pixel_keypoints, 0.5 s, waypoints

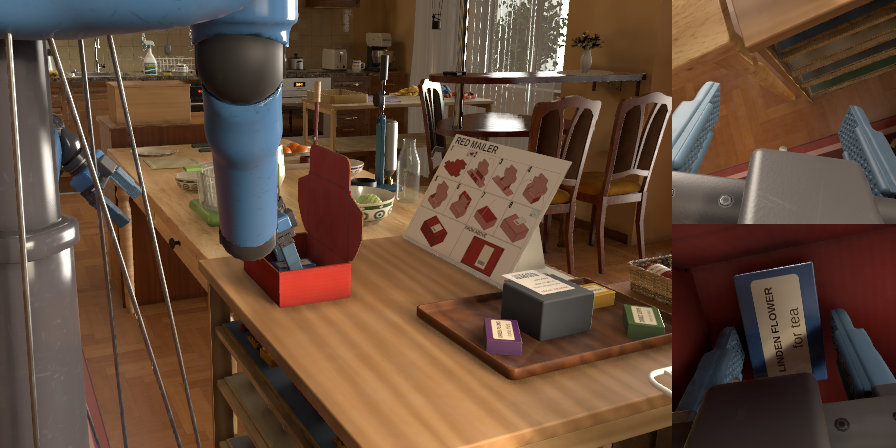R -101 86 1570, 30 87 38, 40 25 -88, 69. L -436 -39 1516, 60 65 46, -4 60 -80, 94. Base. Camera 1310, 1 -96 -27

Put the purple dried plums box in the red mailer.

R436448471448510476464530477 L250413500 B500500500
